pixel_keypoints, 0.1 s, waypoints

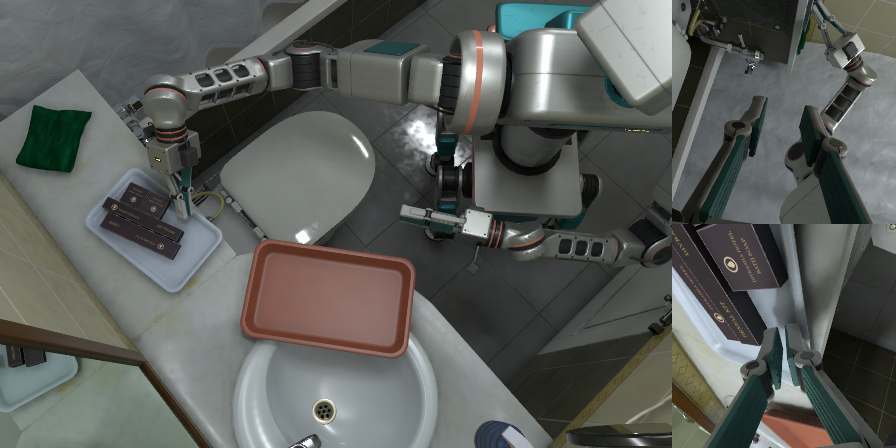R -342 -32 1265, -1 83 56, 49 -48 73, 6. L 166 -21 1279, -96 -22 17, -11 -29 -95, 34. Camera 1230, 0 -30 -95

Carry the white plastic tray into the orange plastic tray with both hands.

R350397504355472502364463506 L623504500571481500571491500
